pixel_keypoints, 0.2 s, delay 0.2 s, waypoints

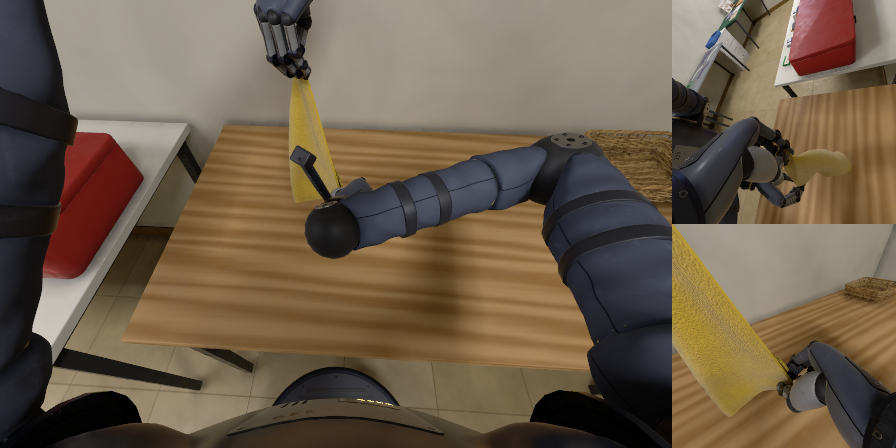R 0 -54 562, -38 1 93, 81 -49 33, 0, tips 14 44 121, 18 60 125, 5 56 124, -12 54 121, -28 56 110. L -58 -246 414, 13 50 86, 82 -54 19, 0, tips 15 -53 119, 24 -59 126, 3 -56 125, -13 -51 122, -27 -54 109. Base. Head 0 55. Camera 583, 0 -57 -82

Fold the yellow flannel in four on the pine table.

R526448499495463498503457499t506530483i502476490m500491496r500499500l500498500 L435120497467254497456263497t506476484i496525488m502509495r500499500l500500500 B500500500 E500499
